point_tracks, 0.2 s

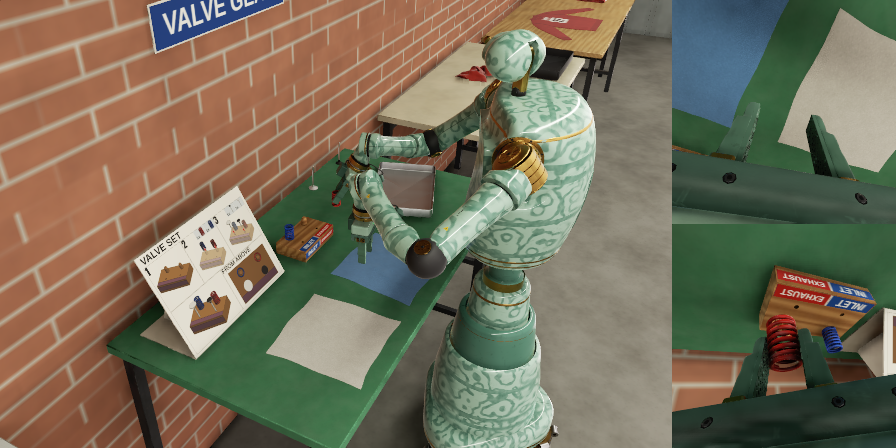R 1 -87 1990, -50 74 46, 4 54 -84, 29. L 80 80 1693, 1 84 54, -32 51 -79, 48. Base. Camera 1151, 0 -84 -54
0: (354.2, 167.0, 1.935)
1: (335.0, 192.2, 2.010)
2: (335.5, 199.9, 1.969)
10: (364.7, 215.1, 1.628)
11: (360.6, 259.2, 1.666)
12: (367.6, 245.5, 1.720)
base: (0.000, 0.000, 0.000)

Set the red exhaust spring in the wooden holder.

0: (350.3, 167.9, 1.938)
1: (331.2, 193.8, 2.008)
2: (331.6, 199.8, 1.977)
10: (364.7, 215.1, 1.628)
11: (360.6, 259.1, 1.666)
12: (367.6, 245.5, 1.720)
